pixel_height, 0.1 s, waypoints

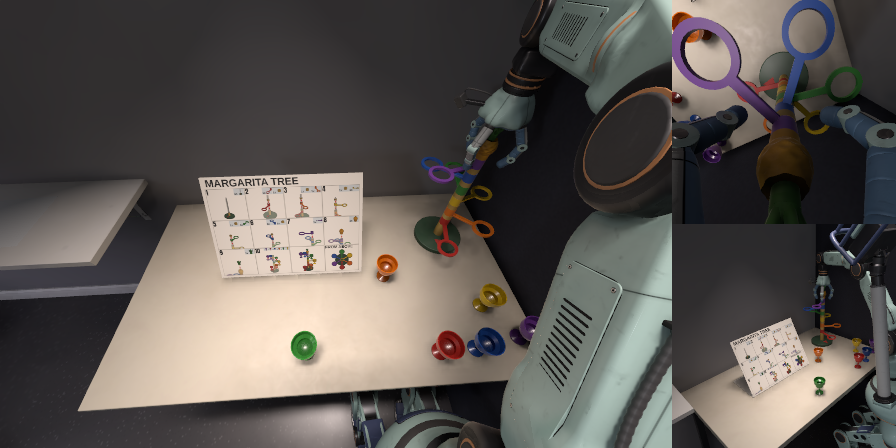R 342 343 474, 0 100 0, 80 0 59, 78, tips 0 -47 147, 40 24 146, -40 24 147. Base. Camera 666, 0 78 62, 100 0 0

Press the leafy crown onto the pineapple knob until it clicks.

R475164299499500500500i500500500m500500500 B500500500
